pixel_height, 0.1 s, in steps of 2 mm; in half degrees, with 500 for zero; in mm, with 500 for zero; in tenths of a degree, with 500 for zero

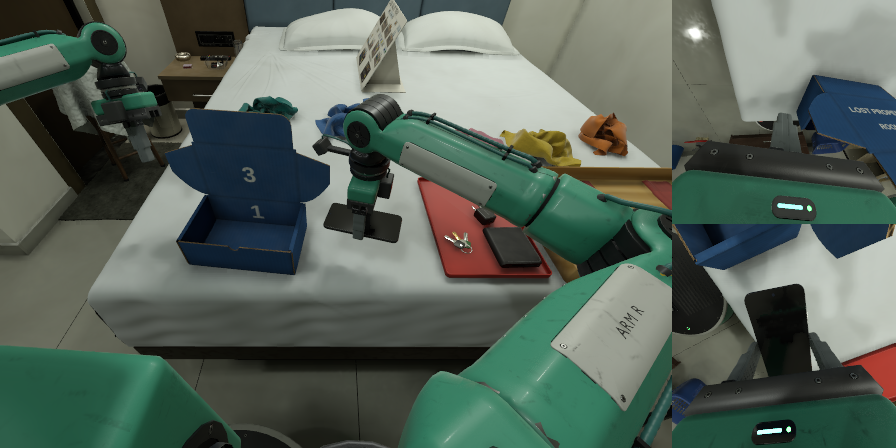R 62 442 445, 1 100 2, 28 -2 96, 72. L -404 387 576, 17 92 -35, 98 -19 -4, 0. Base. Camera 1262, 1 72 70, 100 -2 0

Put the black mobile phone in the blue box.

R332221412499483500490 L145155437 B500500500
